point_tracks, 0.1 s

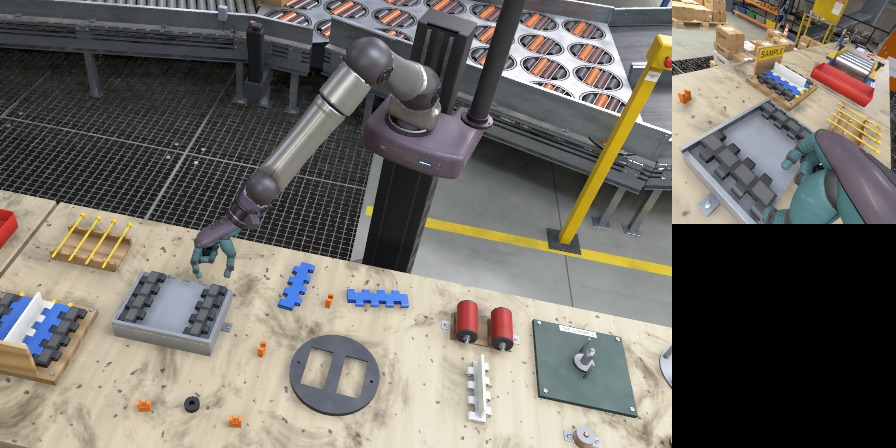R -283 112 1392, -7 90 42, -99 0 -17, 31, tips 15 15 124, 15 78 126, 6 44 74, -10 41 65, -22 40 58. Base. Camera 1163, 11 -72 -68
0: (211.1, 224.4, 1.342)
1: (223.0, 271.5, 1.396)
2: (200.5, 271.8, 1.388)
3: (0.015, 0.015, 0.124)
4: (0.015, 0.078, 0.126)
5: (0.006, 0.044, 0.074)
6: (-0.010, 0.041, 0.065)
7: (-0.022, 0.040, 0.058)
base: (0.000, 0.000, 0.000)

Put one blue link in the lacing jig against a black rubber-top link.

0: (248.2, 220.1, 1.366)
1: (258.5, 266.6, 1.421)
2: (236.7, 266.7, 1.413)
3: (0.015, 0.014, 0.124)
